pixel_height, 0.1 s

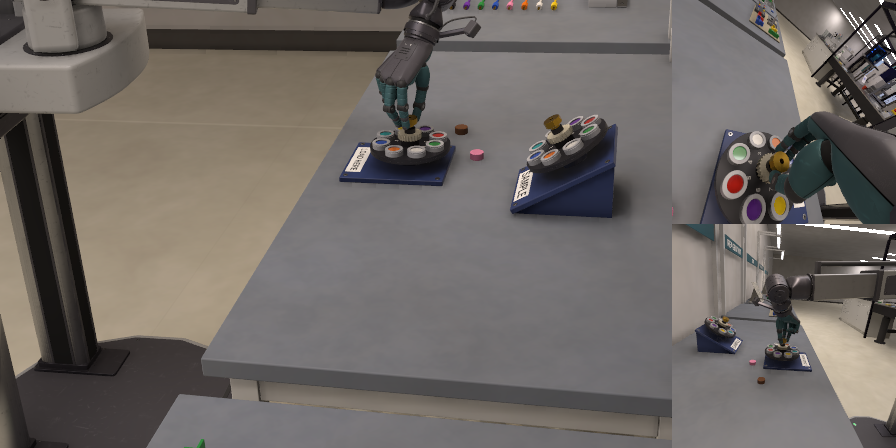R 81 737 1858, 0 100 -1, -67 -1 -74, 23, tips 15 28 122, 24 67 123, 5 65 123, -8 30 68, -17 31 61. Base. Camera 831, -3 45 89, 100 7 0

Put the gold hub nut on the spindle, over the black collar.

R408116095500500500513t501489502i500513501m501508502r498503516l501501508 B500500500
